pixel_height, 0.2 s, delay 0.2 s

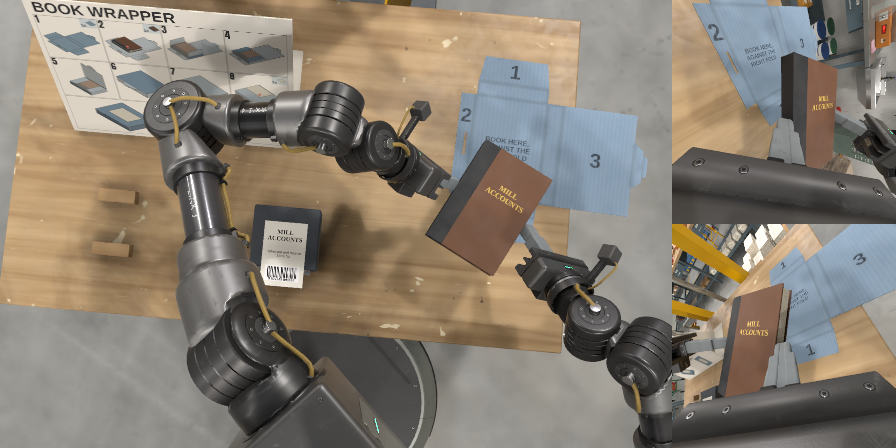R 317 1121 76, -22 68 70, 87 47 -18, 0. L 186 1121 163, 70 70 -14, 51 -62 -60, 0. Base. Camera 1270, 0 100 8, 100 0 0

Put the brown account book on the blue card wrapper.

R527232151501499501501 L449181150499500499500 B518500521
